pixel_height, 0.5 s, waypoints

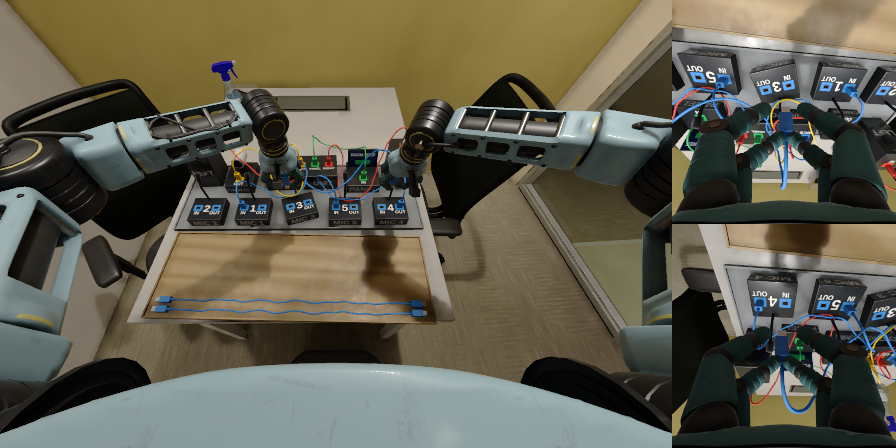R 160 468 437, -2 95 32, -100 1 -7, 26, tips 19 -21 131, 19 21 131, -19 6 129, -19 -11 130. L -135 467 441, -4 97 24, -100 -2 -8, 26, tips 19 21 131, 19 -21 131, -19 -6 129, -19 11 130. Base. Head 0 57. Camera 688, 0 84 54, 100 0 0

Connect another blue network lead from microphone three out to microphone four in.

R386196131512511501499i500500500m500478487r500517491 L307189139522476503499i500500500m500522487r500482491 B500500500
